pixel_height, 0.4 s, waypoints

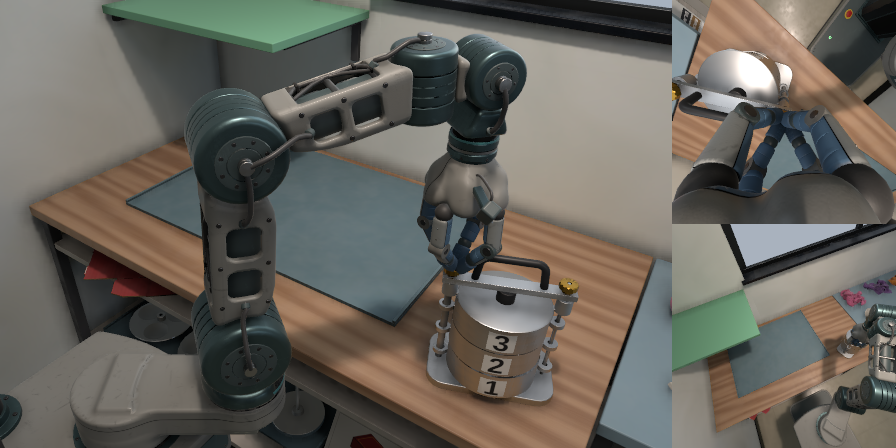R 172 464 627, 1 100 0, -74 0 67, 7, tips 0 -13 157, 7 0 156, 0 13 157, -9 0 155. Base. Camera 667, 1 55 84, 100 -2 0

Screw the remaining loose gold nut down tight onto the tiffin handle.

R453262193500603501493t500523485i469500477m500467475r530500477 B500500500
